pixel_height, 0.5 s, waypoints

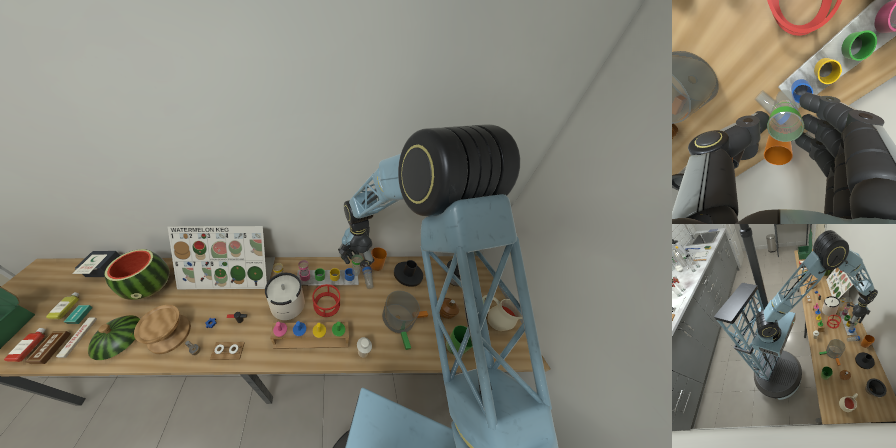R 91 748 621, 5 100 4, -71 1 70, 40, tips 0 -31 176, 30 28 177, 0 32 178, -30 28 177. Base. Head 22 41. Camera 933, 0 66 75, 100 0 0

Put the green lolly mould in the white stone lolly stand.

R338259184500544499485t500505499i500500500m500495499r500500500 B500500500 E497499
